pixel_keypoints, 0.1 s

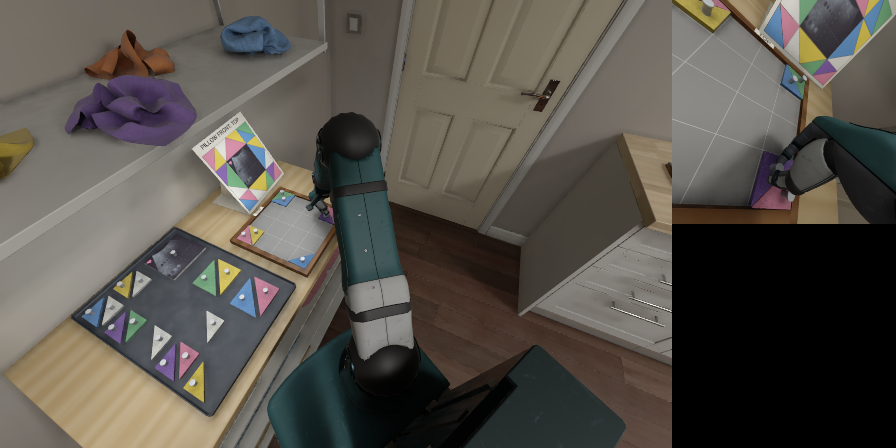R -42 -42 993, 31 66 68, -57 -44 69, 4, tips 15 33 125, 16 60 126, 7 44 71. Base. Camera 769, 0 -65 -76

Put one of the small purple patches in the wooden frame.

R476446500490485496485479504t500495500i500505500m500500500 B500500500
